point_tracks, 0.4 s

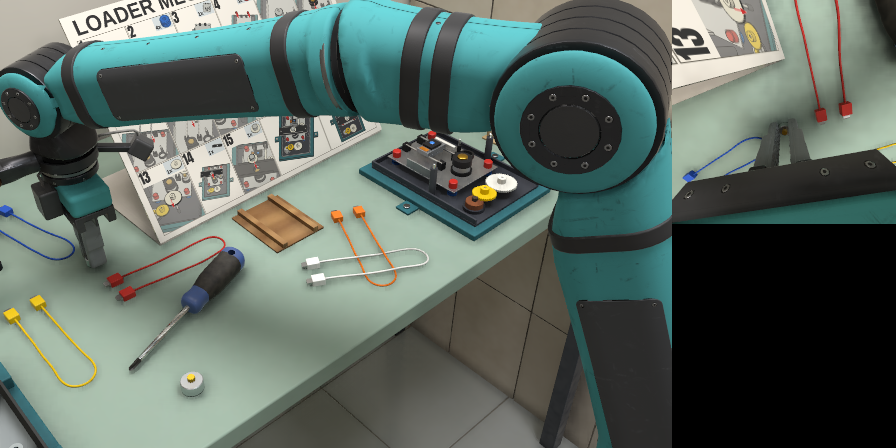R -305 35 934, 1 79 61, 60 48 -64, 13. Base. Camera 1460, 0 -80 -61
0: (70.1, 170.6, 0.861)
1: (86.7, 244.0, 0.944)
2: (97.1, 257.5, 0.923)
base: (0.000, 0.000, 0.000)

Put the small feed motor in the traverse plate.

0: (68.8, 148.8, 0.840)
1: (87.9, 228.4, 0.920)
2: (94.2, 236.4, 0.907)
